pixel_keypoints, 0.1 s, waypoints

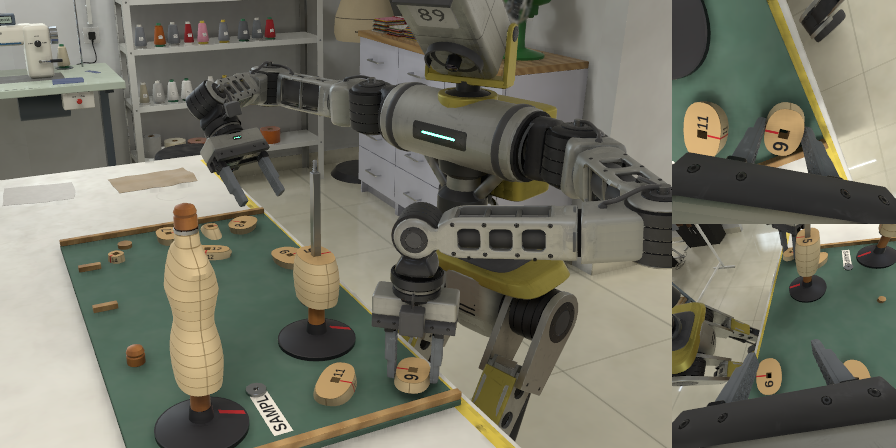R -135 -55 1343, 50 83 -26, -74 25 -62, 71. L 107 202 1041, 0 93 37, 97 9 -22, 48. Base. Camera 613, 0 -93 -38

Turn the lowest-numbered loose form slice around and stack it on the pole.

R393373500 L577600500593723495553708504 B500500500
